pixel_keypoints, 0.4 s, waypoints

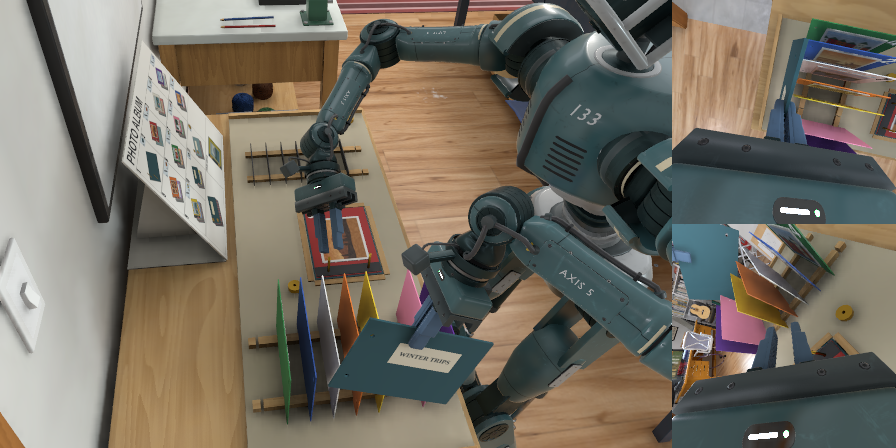R -10 38 1072, 11 94 -31, -83 26 49, 20. L 109 150 785, -40 77 50, -16 -59 79, 3. Base. Camera 884, 5 -72 -70

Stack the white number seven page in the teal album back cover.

R476451472494541477472546460 L625568500578658498582674502
